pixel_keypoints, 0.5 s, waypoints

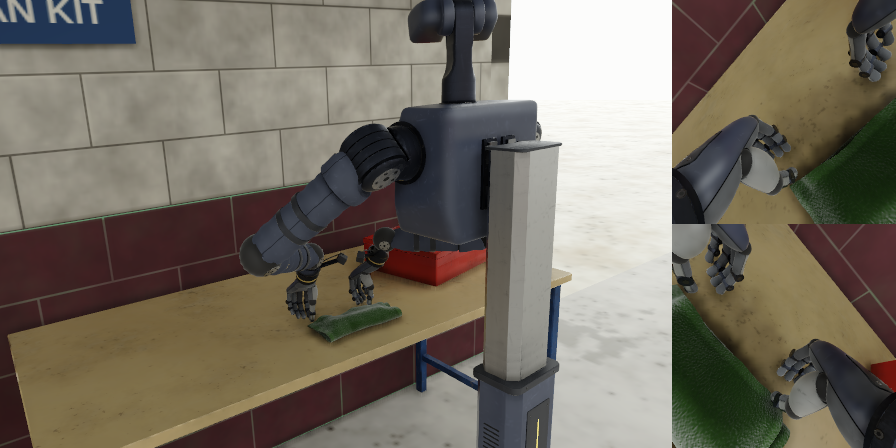R 86 239 1689, 15 97 17, -75 0 67, 24, tips 15 27 124, 21 66 125, 4 66 125, -13 67 121, -28 69 110. L -79 269 1599, 9 99 13, 40 9 -91, 24, tips 15 -27 124, 21 -66 125, 4 -66 125, -12 -67 121, -28 -69 109. Base. Camera 697, -4 -97 -25

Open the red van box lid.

R522538494531595498517591501t500500500i500501500m500500500r500501500l500501500 L467556491473618497467609501t500500500i500500500m500500500r500500500l500500500
